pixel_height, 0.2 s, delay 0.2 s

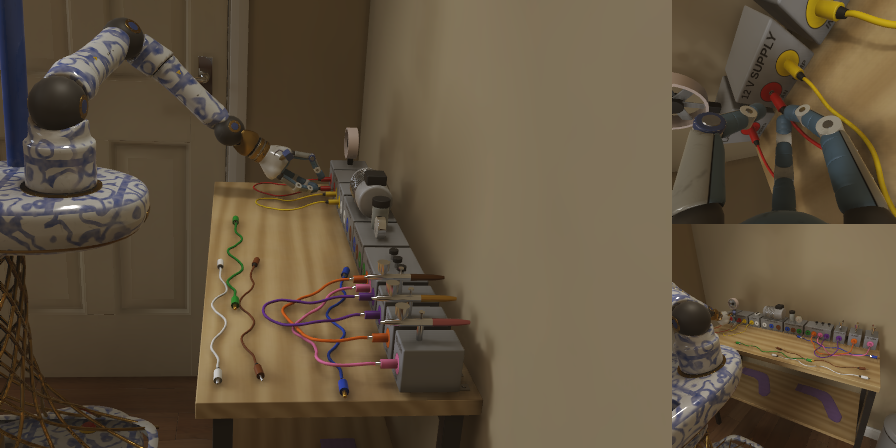R -22 622 1935, 83 54 12, -54 84 -8, 16, tips 0 -32 147, 14 0 148, 1 -1 149. Base. Camera 660, 2 35 94, 100 -6 0

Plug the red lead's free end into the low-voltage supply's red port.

R313185036500499501499t500500499i485504494m506495495 B500500500
